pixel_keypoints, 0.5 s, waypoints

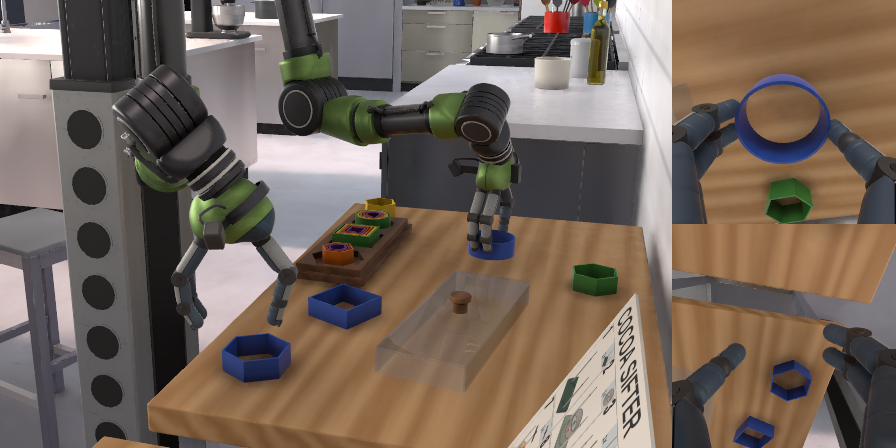R -112 98 937, 0 95 30, -100 -1 3, 68, tips 0 -43 145, 12 42 147, -12 42 147. L 272 21 1464, 0 96 29, 55 -24 80, 73, tips 0 45 145, 12 -45 146, -12 -45 146. Base. Camera 1336, 0 -96 -29

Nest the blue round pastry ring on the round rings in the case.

R395476500440631500357629500t500500500i500501500m500500500 L606377546609465542598481548t500493500i500508500m500507500 B500500500
